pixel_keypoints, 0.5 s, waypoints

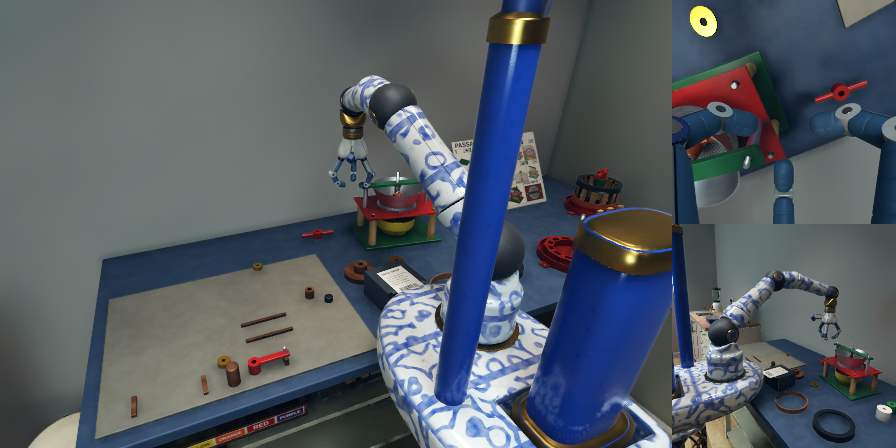R 50 -118 1249, 1 88 47, -81 -26 52, 47, tips 0 -32 133, 27 16 132, -27 15 132. Base. Camera 686, 0 -88 -47

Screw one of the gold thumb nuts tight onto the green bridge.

R474420466488477480462476455t500500500i500500500m500500500 B500500500
